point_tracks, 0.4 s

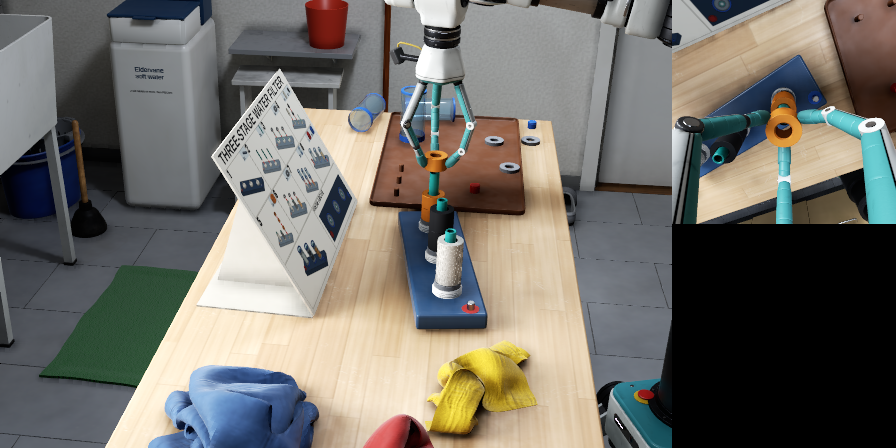R 173 -114 1663, 0 89 46, 88 -22 42, 35, tips 0 -24 199, 20 12 199, -21 12 199. Base. Camera 1642, 0 -89 -46
0: (438.3, 91.0, 1.608)
1: (421.5, 160.1, 1.651)
2: (448.0, 154.1, 1.675)
3: (0.000, -0.024, 0.199)
4: (0.020, 0.012, 0.199)
5: (-0.021, 0.012, 0.199)
base: (0.000, 0.000, 0.000)

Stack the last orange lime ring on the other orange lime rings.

0: (437.2, 98.5, 1.615)
1: (424.0, 166.4, 1.661)
2: (443.5, 161.9, 1.678)
3: (0.000, -0.018, 0.198)
4: (0.012, 0.007, 0.196)
5: (-0.012, 0.007, 0.196)
